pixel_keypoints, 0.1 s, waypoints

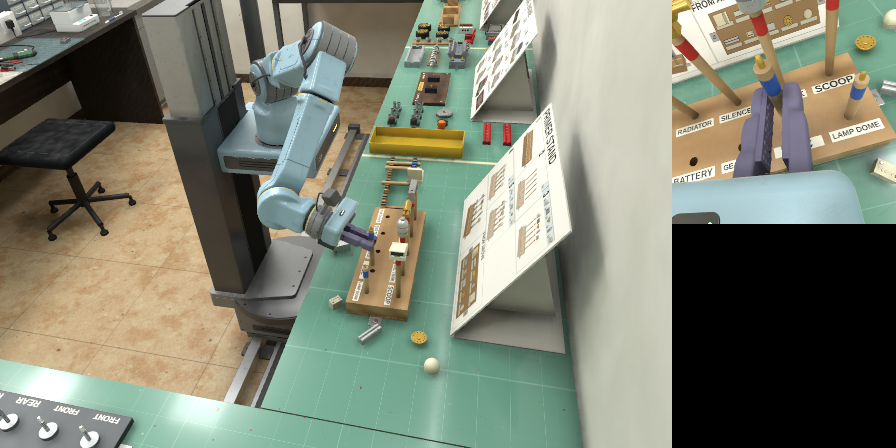R 61 37 986, 90 40 -19, -40 58 -71, 8. Base. Camera 743, -7 -79 -61

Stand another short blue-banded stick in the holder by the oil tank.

R476496506532529503529538509 B500500500
